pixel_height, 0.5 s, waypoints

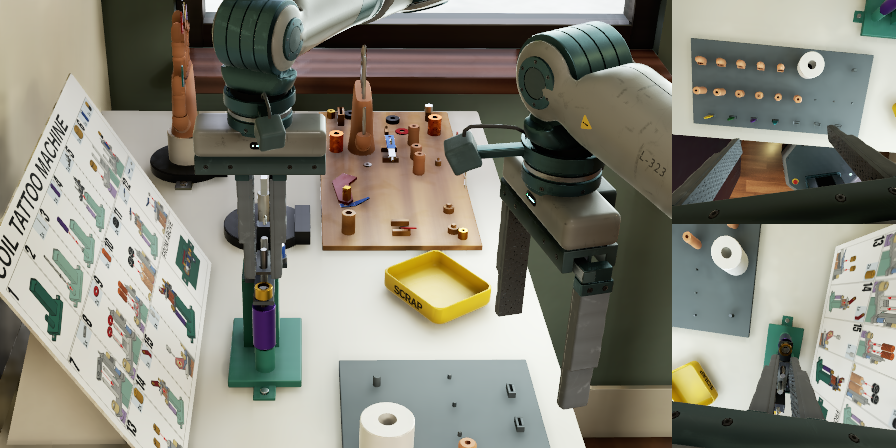R -69 634 1004, 0 100 1, -100 0 -3, 16. L 188 590 803, 0 100 0, -26 0 97, 128. Base. Camera 767, 1 50 86, 100 -1 0

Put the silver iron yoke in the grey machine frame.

R262273120500500500496 L538344178 B500500500
